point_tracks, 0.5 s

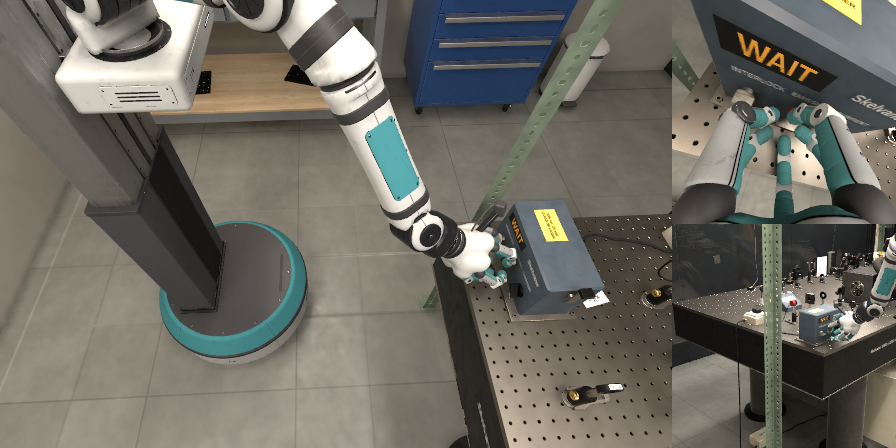R 327 82 750, 77 31 56, -28 95 -15, 28, tips 0 -22 147, 18 -6 146, 13 18 147, -13 18 146, -21 -7 147. Camera 1614, 0 -54 -84
0: (460.9, 246.8, 0.683)
1: (497.3, 251.9, 0.754)
2: (492.4, 274.4, 0.747)
3: (0.000, -0.022, 0.147)
4: (0.018, -0.006, 0.146)
5: (0.013, 0.018, 0.147)
6: (-0.013, 0.018, 0.146)
7: (-0.021, -0.007, 0.147)

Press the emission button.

0: (452.3, 247.5, 0.679)
1: (489.4, 251.4, 0.751)
2: (485.9, 276.0, 0.740)
3: (0.000, -0.024, 0.147)
4: (0.026, -0.009, 0.148)
5: (0.014, 0.019, 0.147)
6: (-0.014, 0.019, 0.146)
7: (-0.022, -0.007, 0.147)
